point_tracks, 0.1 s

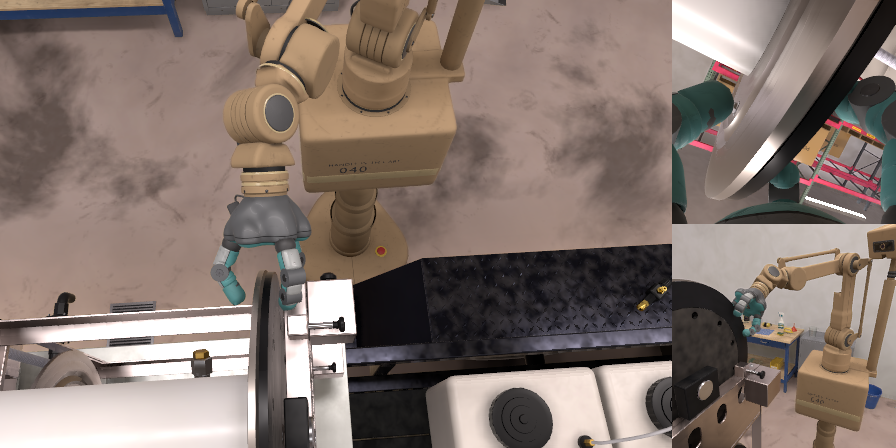R -83 82 690, 4 99 12, 100 -5 5, 65, tips 0 -43 120, 37 21 120, -37 22 119. Camera 2374, 3 -38 -92
0: (264.7, 193.8, 0.675)
1: (236.6, 289.1, 0.688)
2: (303.4, 285.5, 0.693)
3: (0.000, -0.043, 0.120)
4: (0.037, 0.021, 0.120)
5: (-0.037, 0.022, 0.119)

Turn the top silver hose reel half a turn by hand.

0: (267.5, 194.0, 0.737)
1: (245.4, 282.9, 0.737)
2: (298.5, 280.0, 0.741)
3: (0.000, -0.036, 0.118)
4: (0.028, 0.016, 0.117)
5: (-0.029, 0.018, 0.117)
